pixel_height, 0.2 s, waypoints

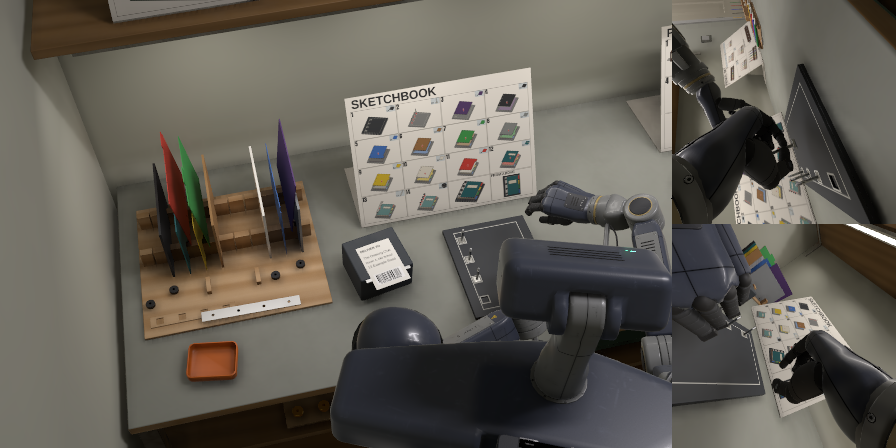R 378 1326 1096, -31 83 47, -86 -46 24, 9, tips 15 30 124, 15 64 126, 6 44 74, -10 40 66, -21 39 60. L 306 1369 987, -43 56 70, -85 0 -52, 0, tips 18 -38 106, 19 -52 108, 6 -44 68, -10 -42 60, -21 -40 54. Base. Camera 1422, -3 77 63, 100 4 0

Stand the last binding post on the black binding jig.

R536215097500500500500t500500500i500500500m500500500r500500500l500500500 L506273039500500500500t500498499i500503499m500500500r500500499l500500500 B500500500
